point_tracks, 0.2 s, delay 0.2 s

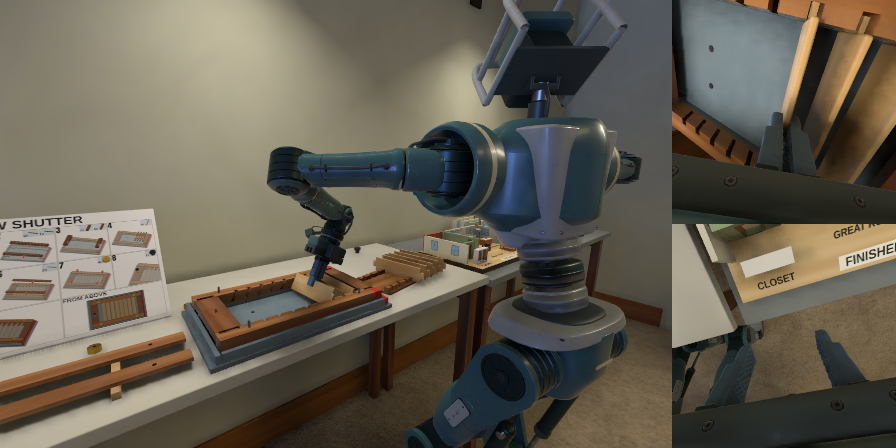R 621 10 1151, 0 98 19, 84 -11 53, 63. L -63 164 873, -36 92 -18, 70 39 60, 5. Base. Camera 388, 0 -98 -19
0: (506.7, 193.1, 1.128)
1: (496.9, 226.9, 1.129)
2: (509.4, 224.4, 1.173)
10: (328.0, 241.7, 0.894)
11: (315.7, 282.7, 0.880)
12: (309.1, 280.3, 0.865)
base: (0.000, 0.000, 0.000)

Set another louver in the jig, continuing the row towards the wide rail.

0: (506.7, 193.2, 1.128)
1: (496.9, 227.0, 1.129)
2: (509.4, 224.5, 1.173)
10: (328.7, 244.2, 0.887)
11: (314.4, 284.7, 0.877)
12: (309.1, 282.7, 0.866)
